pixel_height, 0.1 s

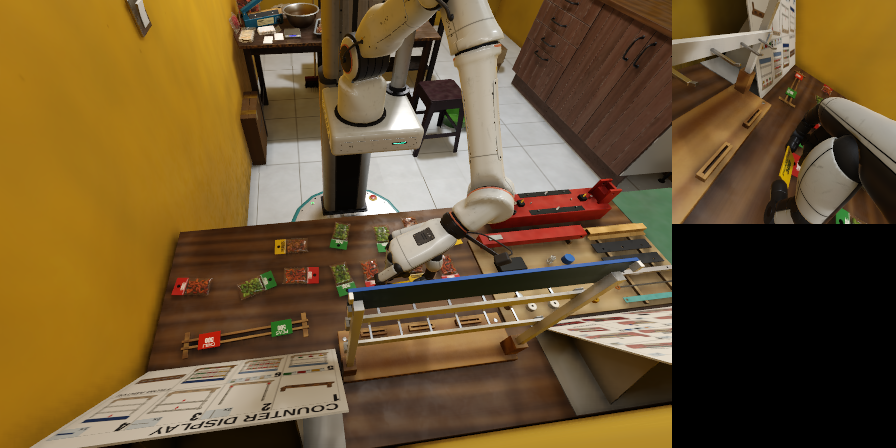R 170 689 330, -8 99 -15, -98 -11 -18, 28, tips 23 32 155, 23 100 156, 9 63 97, -14 58 86, -31 57 78. Base. Camera 743, 1 79 61, 100 -1 0

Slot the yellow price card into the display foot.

R416292058483503493497t500502499i500498499m500500500r500500500l501500500 B500500500
